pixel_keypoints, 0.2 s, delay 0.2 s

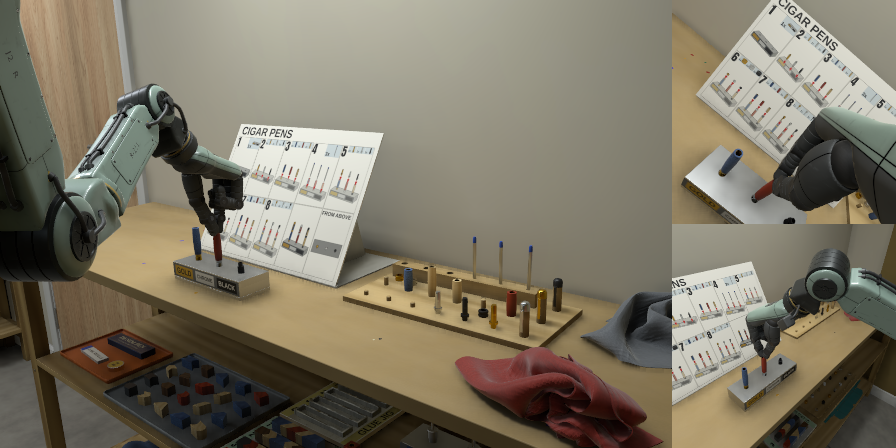R -222 2 1188, 8 95 30, 61 -29 74, 0, tips 18 51 148, 22 64 150, 8 52 79, -13 51 70. Camera 414, -4 -97 -26

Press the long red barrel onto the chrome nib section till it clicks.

R372411502376509501384504501t502511496i502488495m500501498r500501498
